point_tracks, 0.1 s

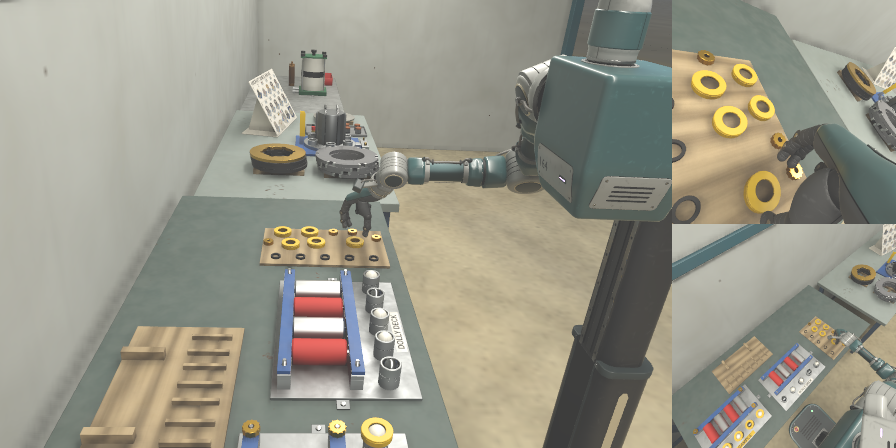R 55 10 1484, -5 91 42, -65 -35 68, 57, tips 14 11 124, 24 83 126, 7 82 125, -10 40 66, -21 39 60. Base. Camera 693, 5 -90 -42
0: (357.9, 186.0, 1.433)
1: (364.5, 231.5, 1.458)
2: (345.9, 221.7, 1.510)
3: (0.014, 0.011, 0.124)
4: (0.024, 0.083, 0.126)
5: (0.007, 0.082, 0.125)
6: (-0.010, 0.040, 0.066)
7: (-0.021, 0.039, 0.060)
base: (0.000, 0.000, 0.000)

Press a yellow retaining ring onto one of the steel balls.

0: (358.2, 186.1, 1.433)
1: (364.6, 231.7, 1.458)
2: (345.9, 221.8, 1.509)
6: (-0.010, 0.041, 0.065)
